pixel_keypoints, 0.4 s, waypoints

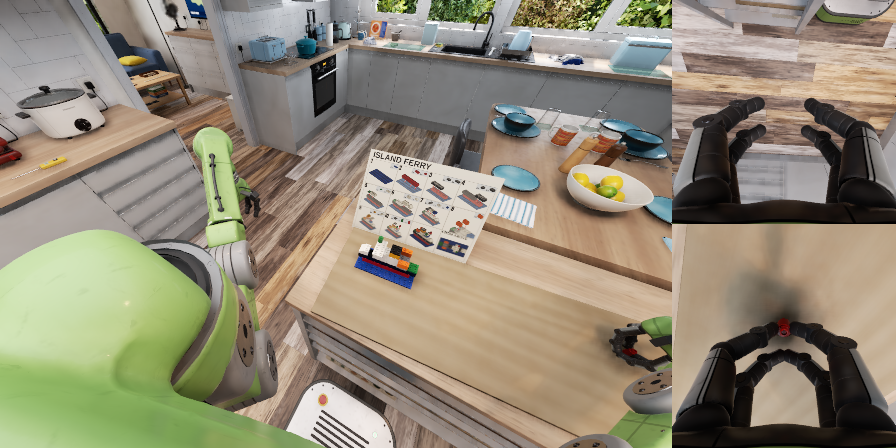R 738 324 568, 0 66 75, 10 75 -66, 9, tips 18 -12 145, 18 13 145, -18 5 145, -18 -5 145. L -295 -18 727, 0 66 75, -42 68 -60, 43, tips 18 30 146, 18 -29 146, -18 -30 146, -18 30 147. Base. Camera 678, 0 -66 -75

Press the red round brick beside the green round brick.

R839605393776631407784644415t500525486i500464478m500467476r500534476 L396447500401502496416480504t500500500i500500500m500501500r500501500 B500500500
